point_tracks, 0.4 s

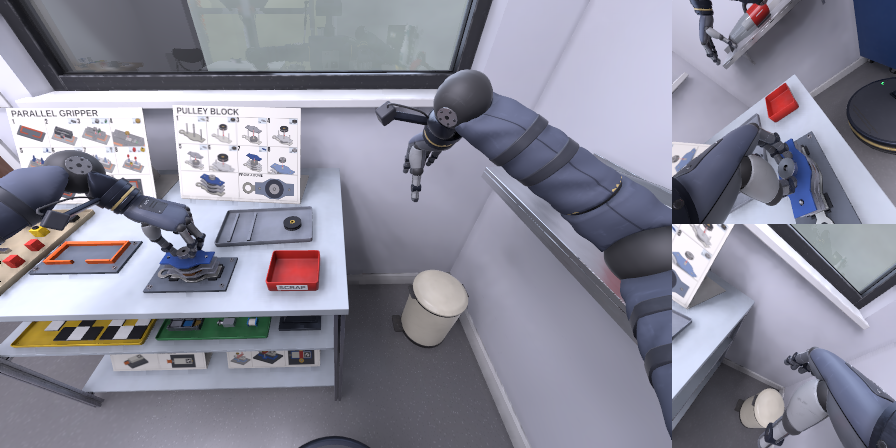R 172 -97 542, 0 75 66, 11 -66 74, 96, tips 15 -12 123, 21 106 124, 4 106 125, -13 107 122, -28 104 102. L -343 61 536, -1 75 66, -99 6 -9, 23, tips 15 -27 124, 24 -65 125, 6 -65 125, -10 -40 61, -21 -40 55. Base. Camera 490, 0 -75 -66
0: (423.7, 126.7, 0.463)
1: (414.3, 195.0, 0.499)
2: (407.6, 168.0, 0.585)
3: (0.015, -0.012, 0.123)
4: (0.021, 0.106, 0.124)
5: (0.004, 0.106, 0.125)
6: (-0.013, 0.107, 0.122)
7: (-0.028, 0.104, 0.102)
10: (156.8, 207.5, 0.457)
11: (172.6, 250.7, 0.535)
12: (192.4, 249.3, 0.538)
13: (0.015, -0.027, 0.124)
14: (0.024, -0.065, 0.125)
15: (0.006, -0.065, 0.125)
16: (-0.010, -0.040, 0.061)
17: (-0.021, -0.040, 0.055)
base: (0.000, 0.000, 0.000)

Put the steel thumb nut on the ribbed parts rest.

0: (423.9, 126.7, 0.462)
1: (414.4, 195.0, 0.499)
2: (407.7, 167.9, 0.585)
10: (156.2, 207.5, 0.457)
11: (176.1, 253.7, 0.528)
12: (188.5, 246.4, 0.544)
13: (0.017, -0.043, 0.120)
14: (0.023, -0.058, 0.123)
15: (0.006, -0.058, 0.123)
16: (-0.010, -0.041, 0.057)
17: (-0.021, -0.041, 0.052)
